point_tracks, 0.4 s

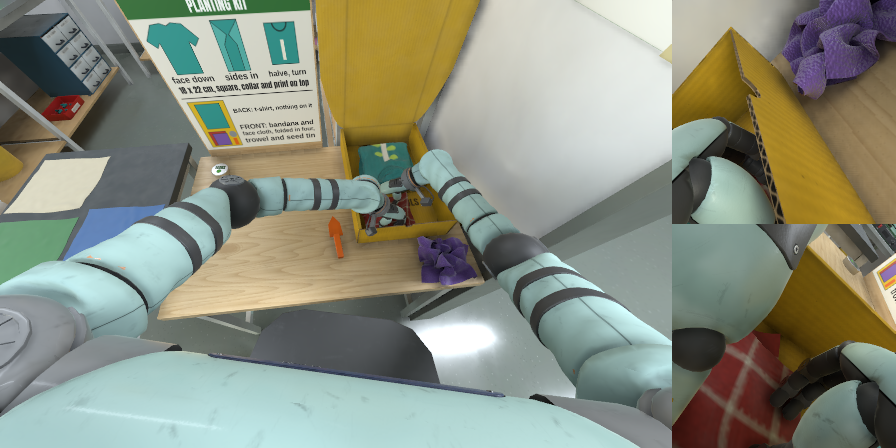R 159 -67 749, 1 51 86, -97 -21 14, 31, tips 13 18 104, 18 61 105, 3 61 105. L 165 10 704, 1 51 86, -97 20 -11, 30, tips 13 -18 104, 18 -60 105, 4 -61 105. Base. Head 7 55. Camera 1411, -1 -51 -86
0: (391.3, 177.5, 0.646)
1: (391.7, 204.1, 0.746)
2: (376.2, 201.0, 0.753)
3: (0.013, 0.018, 0.104)
4: (0.018, 0.061, 0.105)
5: (0.003, 0.061, 0.105)
10: (397.9, 203.4, 0.601)
11: (381.2, 227.9, 0.701)
12: (396.6, 224.6, 0.707)
13: (0.013, -0.018, 0.104)
14: (0.018, -0.060, 0.105)
15: (0.004, -0.061, 0.105)
base: (0.000, 0.000, 0.000)
head: (0.116, 0.968)

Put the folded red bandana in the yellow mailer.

0: (388.4, 178.2, 0.646)
1: (389.3, 204.6, 0.746)
2: (373.7, 201.6, 0.753)
3: (0.013, 0.018, 0.105)
4: (0.018, 0.061, 0.106)
5: (0.004, 0.060, 0.105)
10: (395.0, 204.0, 0.602)
11: (378.8, 228.3, 0.703)
12: (394.3, 225.1, 0.708)
15: (0.004, -0.060, 0.105)
